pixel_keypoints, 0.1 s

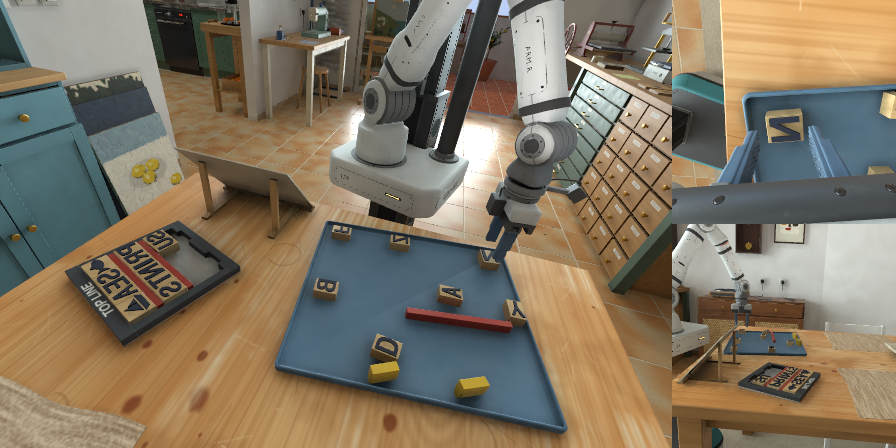R 334 44 665, -7 80 59, -15 58 -80, 50. Base. Camera 460, 8 -80 -59

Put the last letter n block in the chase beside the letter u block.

R679462505 B500500500
